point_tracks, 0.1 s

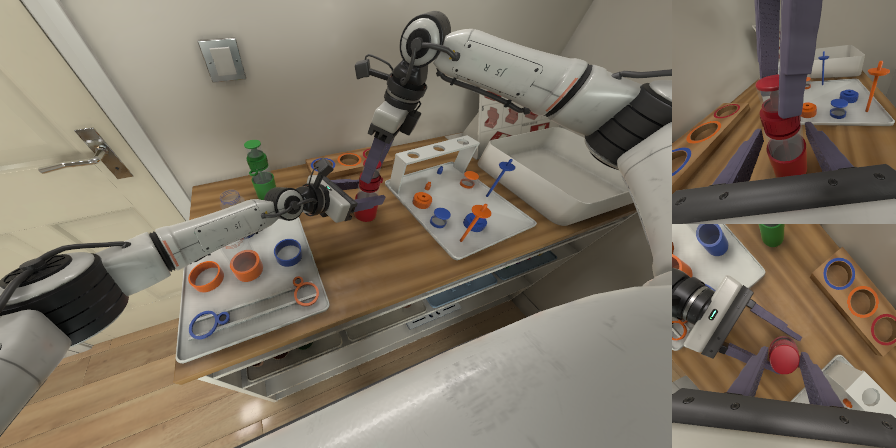R 88 -132 547, -18 57 80, 49 -65 58, 54. L 90 -87 604, 74 -18 65, 61 60 -52, 72. Base. Head -20 49. Camera 1343, 0 -66 -75
0: (389.7, 123.5, 0.451)
1: (364.8, 177.1, 0.525)
2: (377.0, 161.5, 0.568)
10: (335.3, 195.3, 0.527)
11: (380.3, 200.0, 0.580)
12: (357.0, 182.1, 0.628)
base: (0.000, 0.000, 0.000)
head: (-0.351, 0.849)

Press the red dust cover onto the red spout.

0: (389.6, 123.4, 0.452)
1: (364.2, 177.8, 0.524)
2: (377.4, 161.0, 0.571)
10: (335.3, 195.7, 0.527)
11: (380.3, 200.3, 0.581)
12: (357.0, 182.5, 0.629)
